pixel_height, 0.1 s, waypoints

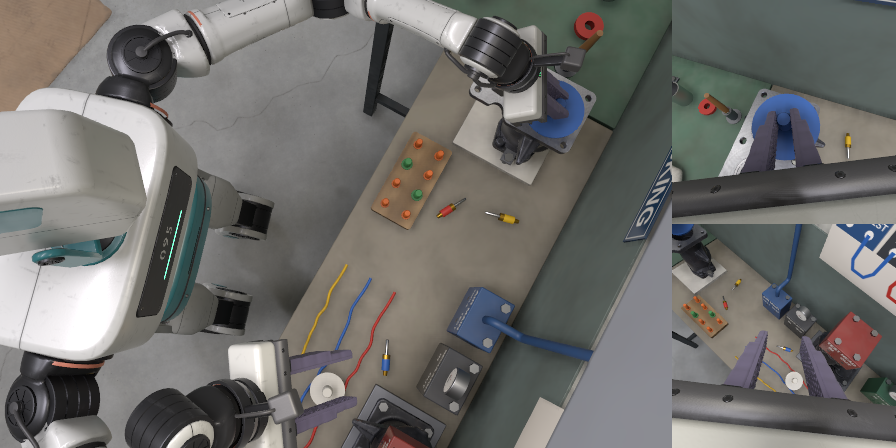R 5 727 -111, 60 80 6, 10 0 -99, 46. L 359 885 299, 64 77 -3, -4 0 -100, 19. Base. Camera 1135, 0 99 12, 100 0 0

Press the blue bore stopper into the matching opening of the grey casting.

R341377407500499500500 L561097237500496499481 B500500500
